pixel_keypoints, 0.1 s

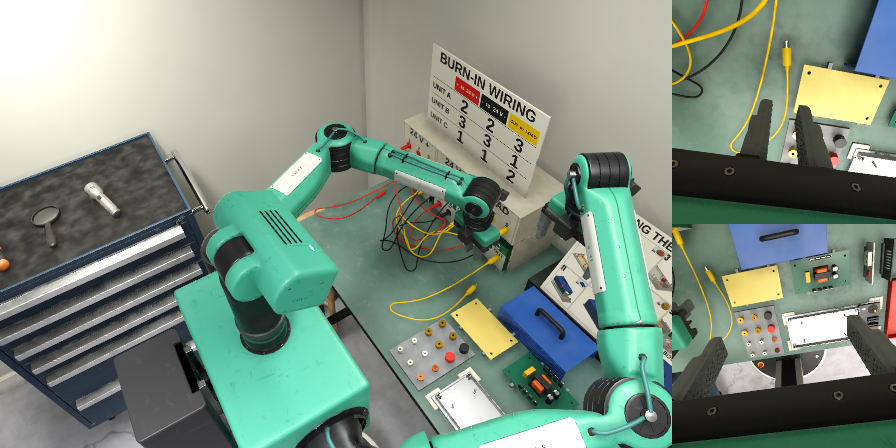R 451 55 965, 7 66 74, 50 62 -60, 110. L 350 70 1249, 13 62 77, 51 62 -59, 22. Base. Camera 2004, -7 -66 -75

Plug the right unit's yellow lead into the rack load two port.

R744478500701509500753574500 L640499497642550497631534497 B500500500
